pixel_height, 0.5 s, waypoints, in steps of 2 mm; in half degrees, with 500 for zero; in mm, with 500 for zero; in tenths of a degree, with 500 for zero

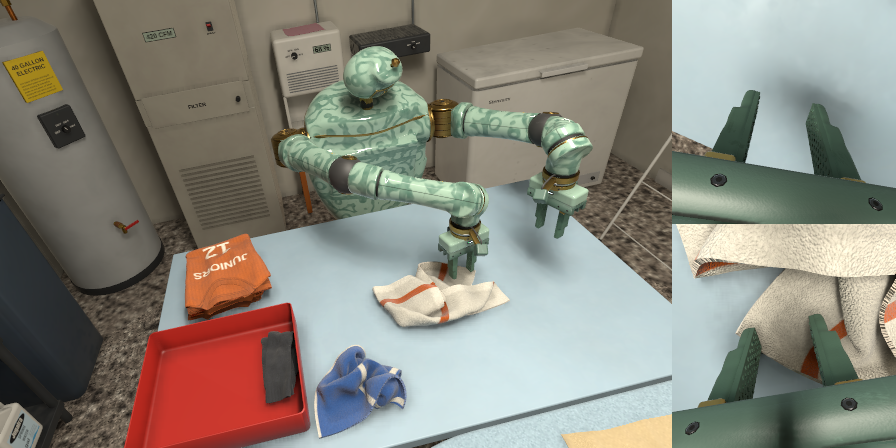R 222 746 761, 0 100 0, -92 0 -40, 41. L 418 642 767, 2 100 0, -50 1 87, 40. Base. Camera 1584, -7 60 80, 99 12 0

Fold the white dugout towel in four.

R461274409 B500500500
